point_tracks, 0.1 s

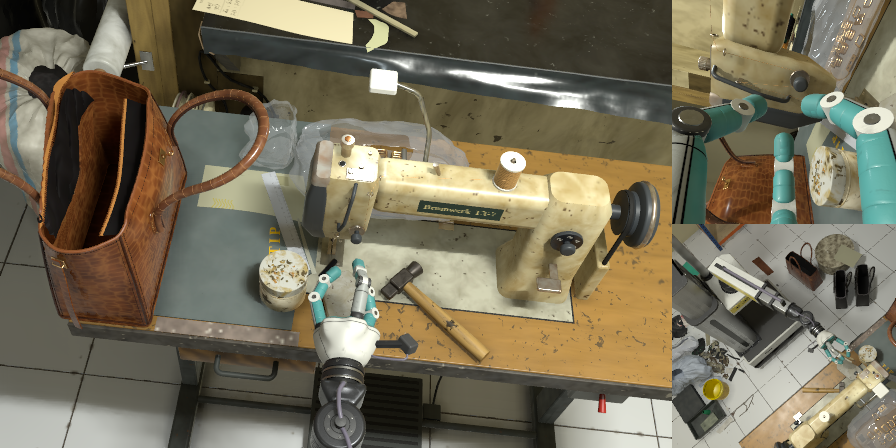R 24 78 1167, 9 -81 58, -35 52 78, 33, tips 0 -24 146, 21 12 147, -21 12 147. Camera 1901, 8 -57 -82
0: (344.3, 346.6, 1.098)
1: (357.2, 266.4, 1.147)
2: (344.6, 282.7, 1.188)
3: (0.000, -0.024, 0.146)
4: (0.021, 0.012, 0.147)
5: (-0.021, 0.012, 0.147)

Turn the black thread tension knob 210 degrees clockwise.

0: (343.9, 348.4, 1.103)
1: (356.8, 268.5, 1.152)
2: (344.2, 284.7, 1.193)
4: (0.021, 0.013, 0.147)
